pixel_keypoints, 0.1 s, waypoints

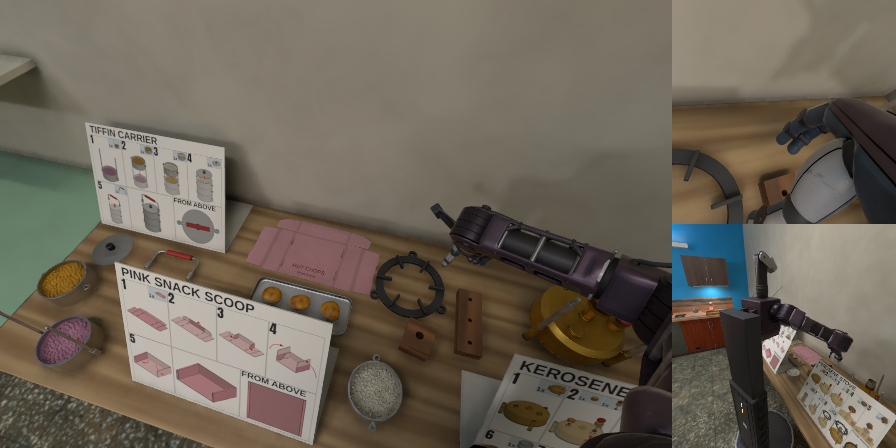R 274 75 705, -20 58 79, 87 -27 42, 58, tips 12 4 105, 20 75 106, 6 75 105, -8 33 55, -18 33 50. Base. Camera 761, 0 -62 -78

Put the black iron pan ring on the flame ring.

R617492631588551603606532604t500500500i500500500m500500500r500500500l500500500 B500500500
